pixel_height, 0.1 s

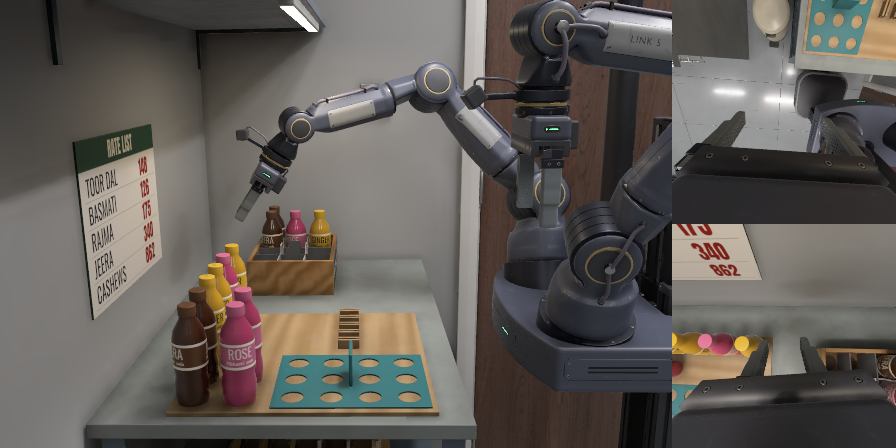R -209 287 1366, -55 83 -4, -7 0 100, 45. L 258 174 825, 0 100 0, 5 0 100, 110. Base. Camera 510, 0 23 97, 100 2 0

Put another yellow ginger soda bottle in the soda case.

R234218221499491502500 L535207335500500500500 B500500500
